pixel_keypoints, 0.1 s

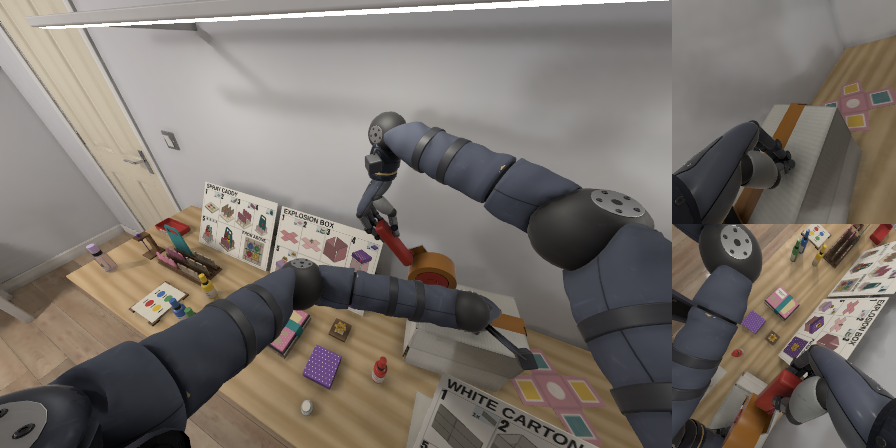R 121 25 521, 55 80 23, -75 34 57, 16, tips 13 31 124, 17 61 125, 2 61 125, -12 54 122, -27 57 109. L 351 266 567, 9 74 67, -83 43 -36, 0, tips 14 -49 121, 22 -47 124, 5 -49 124, -13 -51 122, -28 -53 110. Base. Camera 1568, 0 -78 -63

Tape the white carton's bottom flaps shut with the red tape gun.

R525451504556513513548517496t505535484i503477491m502491496r500500500 L651622518631660515636653515t506473484i497515492m500508496r500500500l500500500 B500500500
